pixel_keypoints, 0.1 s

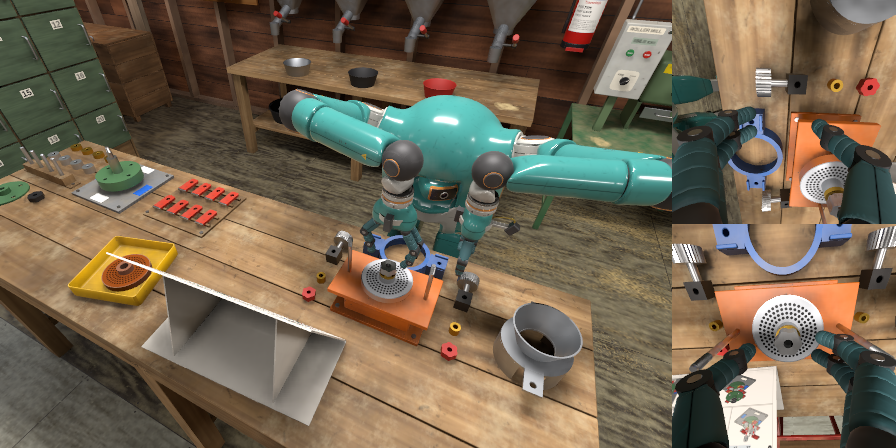R 117 64 775, 0 75 66, 89 30 -34, 64, tips 0 -40 145, 12 42 146, -12 39 147. L 292 78 806, 1 76 65, -45 59 -67, 61, tips 0 40 145, 12 -39 147, -12 -38 147. Base. Camera 726, -1 -76 -66

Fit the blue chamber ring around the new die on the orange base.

R556466517533526505567533527t500500500i500498500m500501500 L632483528616560524624524528t500500500i500500500m500500500 B500500500
